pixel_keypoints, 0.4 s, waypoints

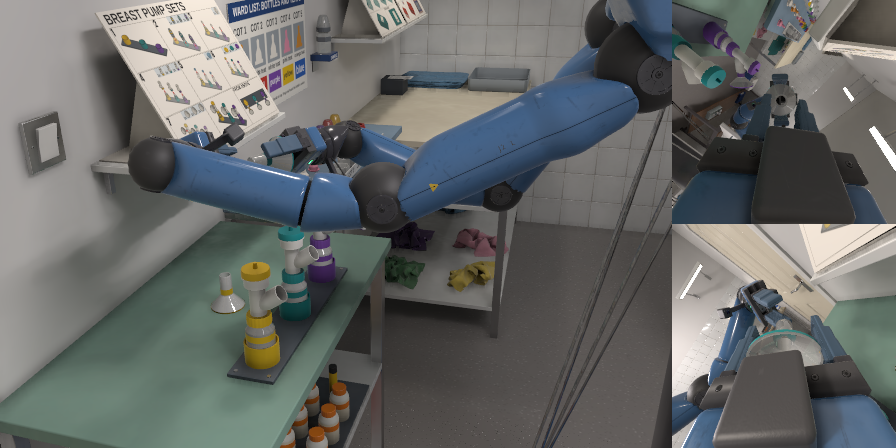R -136 -111 1198, -71 26 -66, -53 43 73, 73. L -178 -100 1147, 33 -8 94, -34 -94 4, 36. Base. Camera 1485, -2 -92 -39

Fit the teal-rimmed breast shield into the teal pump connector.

R508407485459436509448455519 L390416454412415465411464461 B500500500
